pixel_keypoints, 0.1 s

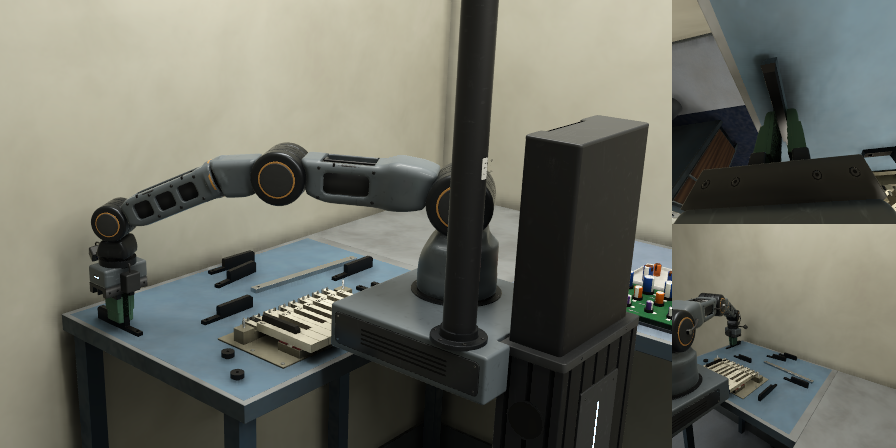R -413 171 1777, -2 95 30, 67 -21 72, 11. Base. Camera 735, 2 -95 -30

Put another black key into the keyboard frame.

R283539499281630501291625497
